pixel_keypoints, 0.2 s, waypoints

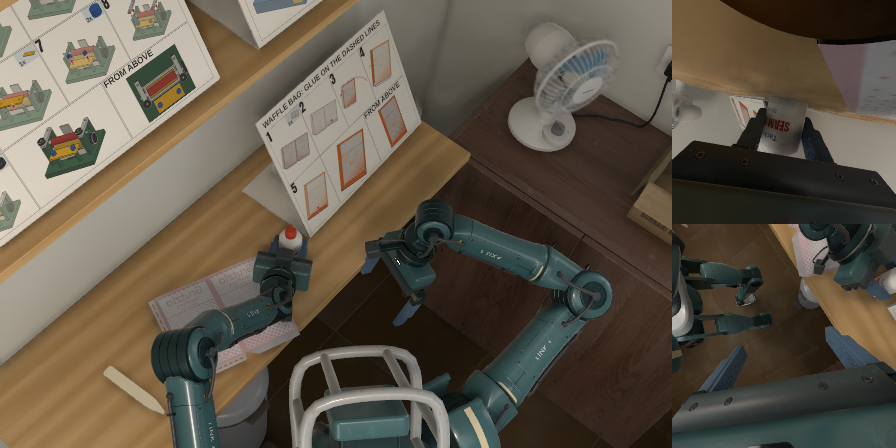R 88 128 1586, -37 63 68, -48 -76 45, 110. L -95 42 1783, 12 -54 83, -98 -18 3, 47. Base. Camera 1551, 7 -54 -84

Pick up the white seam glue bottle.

R574543500 L444579499440525499467532500
